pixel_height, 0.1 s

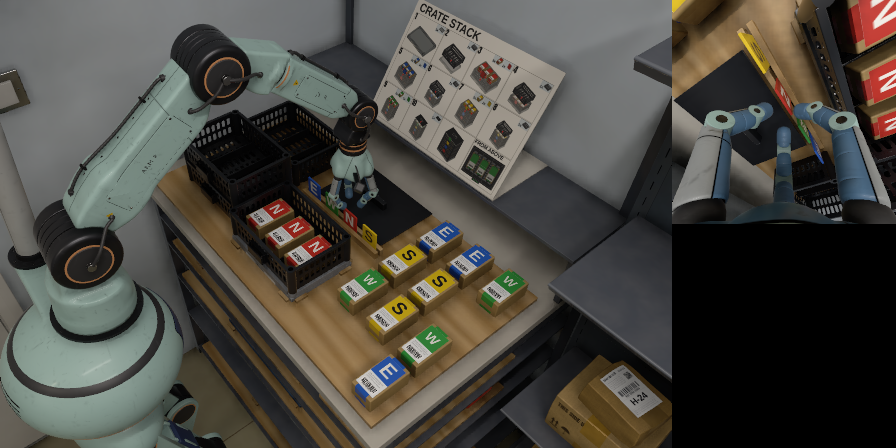R 30 978 1036, -2 100 -1, -93 -1 37, 28, tips 0 -23 147, 18 11 147, -18 10 147. Base. Camera 1091, 0 71 70, 100 0 0

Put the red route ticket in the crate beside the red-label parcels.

R350200107501500499486t500503498i494496497m506496497 B500500500
